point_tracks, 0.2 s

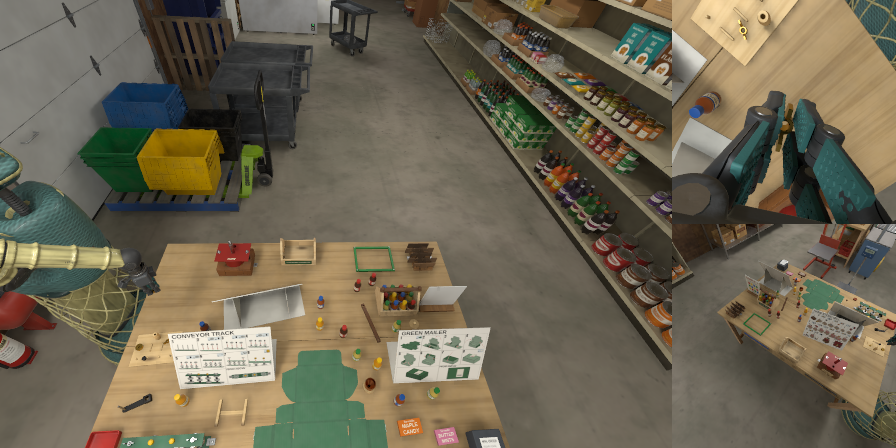R -818 289 1298, -7 67 74, -53 -65 54, 11. Base. Camera 1518, 6 -66 -75
0: (139.9, 273.4, 1.208)
1: (152.2, 290.5, 1.289)
2: (150.9, 285.2, 1.306)
base: (0.000, 0.000, 0.000)

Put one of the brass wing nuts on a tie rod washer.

0: (151.9, 262.7, 1.226)
1: (163.8, 278.9, 1.311)
2: (161.9, 275.9, 1.320)
